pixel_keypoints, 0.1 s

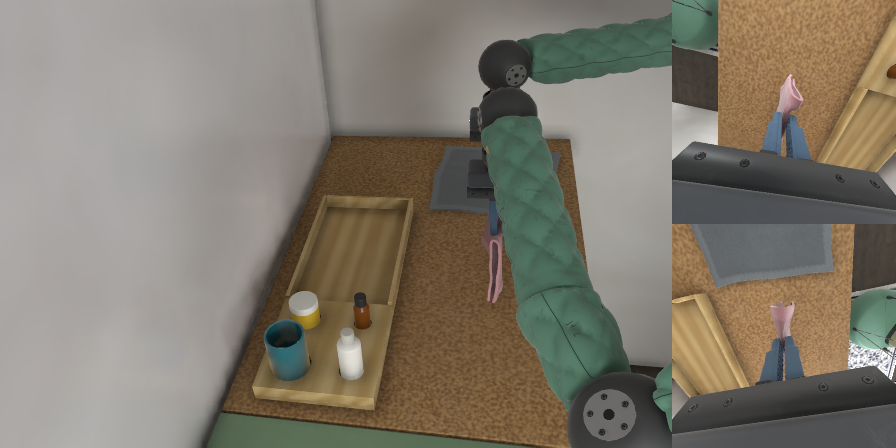R 308 -103 1273, 10 80 60, 98 3 -20, 5. L 275 5 1132, 9 80 60, -98 -3 20, 8. Base. Camera 875, -10 -80 -59

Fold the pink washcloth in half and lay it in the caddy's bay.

R664316489653402490669402489 L665394488655487487669487488 B500500500
